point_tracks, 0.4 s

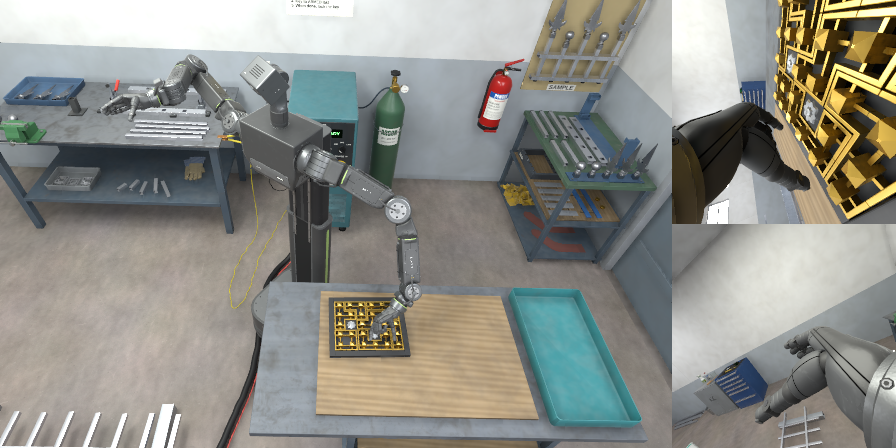R -720 -363 1404, -38 80 -47, -92 -37 12, 81, tips 13 -10 103, 18 89 104, 3 90 105, -11 90 102, -24 88 86. L 168 410 1537, -1 100 2, 100 1 2, 50, tips 13 3 105, 12 -82 105, 5 -36 62, -8 -33 54, -18 -33 49. Base. Camera 1446, 4 -70 -71
0: (138.3, 89.1, 1.461)
1: (129.8, 117.9, 1.398)
2: (103.5, 107.7, 1.410)
3: (0.013, -0.010, 0.103)
4: (0.018, 0.089, 0.104)
5: (0.003, 0.090, 0.105)
6: (-0.011, 0.090, 0.102)
7: (-0.024, 0.088, 0.086)
10: (381.9, 303.6, 1.534)
11: (391.2, 336.8, 1.537)
12: (371.9, 336.7, 1.536)
13: (0.013, 0.003, 0.105)
14: (0.012, -0.082, 0.105)
15: (0.005, -0.036, 0.062)
16: (-0.008, -0.033, 0.054)
17: (-0.018, -0.033, 0.049)
base: (0.000, 0.000, 0.000)

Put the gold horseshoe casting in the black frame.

0: (138.3, 89.1, 1.461)
1: (129.8, 117.9, 1.398)
2: (103.6, 107.7, 1.410)
10: (383.1, 295.2, 1.507)
11: (393.0, 328.8, 1.511)
12: (373.0, 329.0, 1.508)
13: (0.012, 0.005, 0.105)
14: (0.013, -0.083, 0.105)
15: (0.005, -0.036, 0.061)
16: (-0.008, -0.034, 0.055)
17: (-0.018, -0.033, 0.050)
